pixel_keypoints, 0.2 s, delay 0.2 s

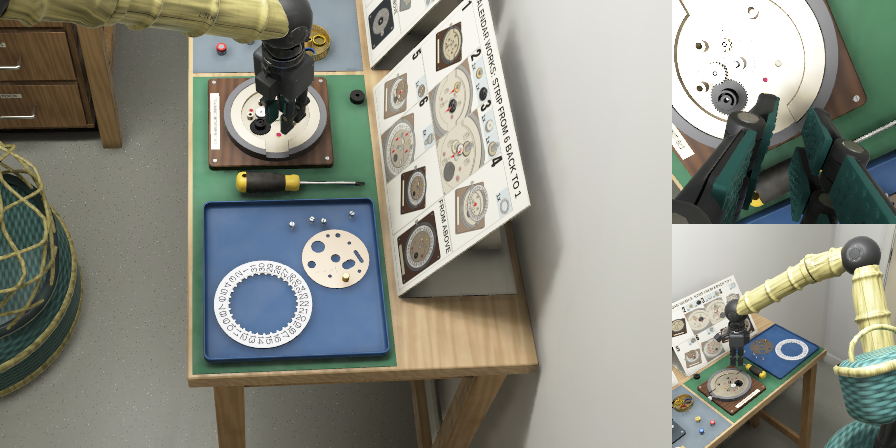R -82 -180 1622, -3 48 88, 77 57 -29, 20. Camera 1396, 7 -53 -85

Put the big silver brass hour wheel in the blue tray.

R447225536437288532455307533
